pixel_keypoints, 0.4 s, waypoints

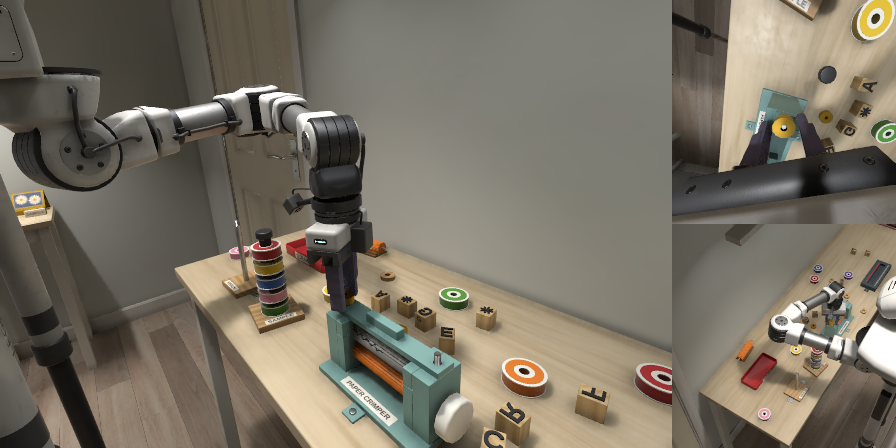R 13 106 536, 8 95 31, 42 -32 85, 37. Base. Camera 389, -8 -95 -32

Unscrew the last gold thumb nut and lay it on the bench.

R501491500504608533512600469 B500500500
